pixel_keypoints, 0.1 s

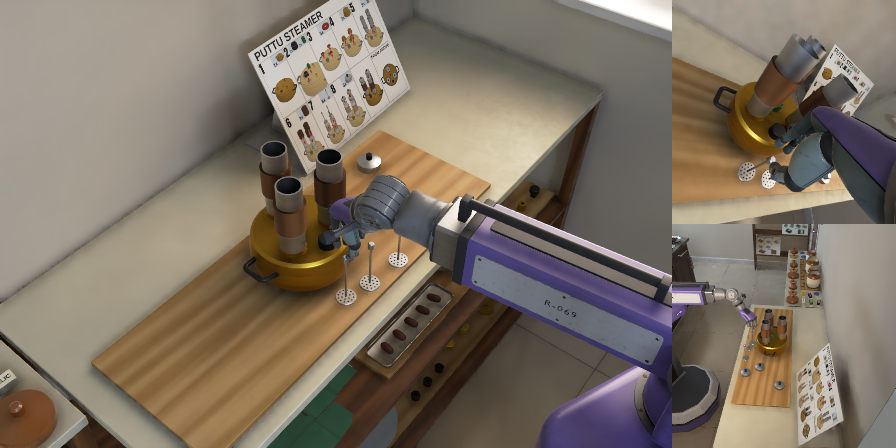R 17 41 1357, 1 70 71, -40 -65 65, 21, tips 15 29 122, 24 64 123, 6 64 123, -9 31 78, -18 32 70. Base. Camera 1148, -1 -70 -71

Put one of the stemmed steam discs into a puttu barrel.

R508464503513546504505526502t500503500i500500500m500500500r500500500l500500500 B500500500
